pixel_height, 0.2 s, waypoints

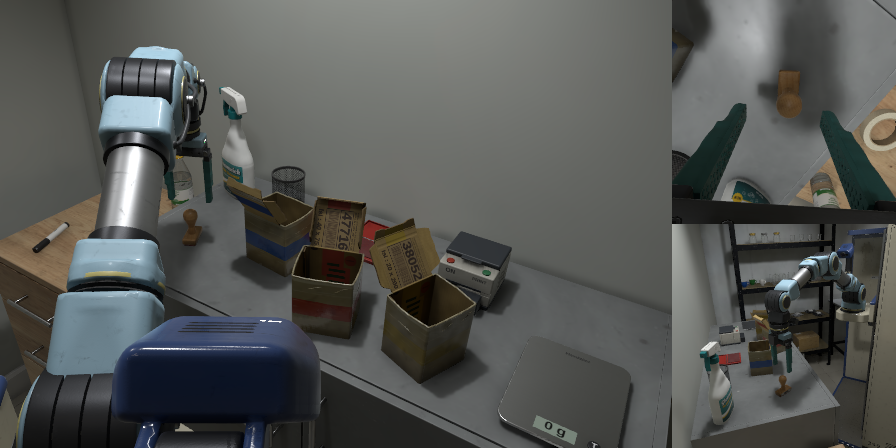R -287 579 1047, -1 100 0, -100 -1 8, 70. Camera 696, 2 52 85, 100 -4 0

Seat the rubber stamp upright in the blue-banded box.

R188198104500500500474
